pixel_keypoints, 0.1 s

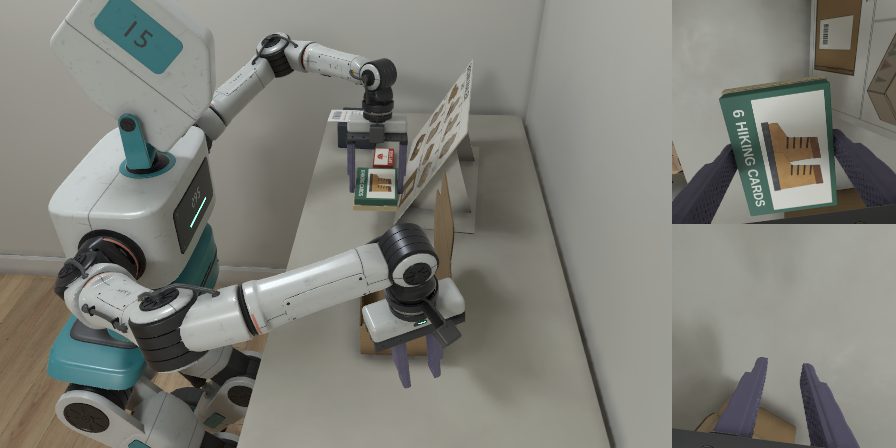R 125 222 929, 15 71 69, -95 31 -12, 36. L 93 -86 1428, 1 89 46, 100 3 -8, 99. Base. Camera 893, -3 -81 -59

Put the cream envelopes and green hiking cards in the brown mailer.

R577647500599710500564728500 L548388465573465466523464466 B500500500
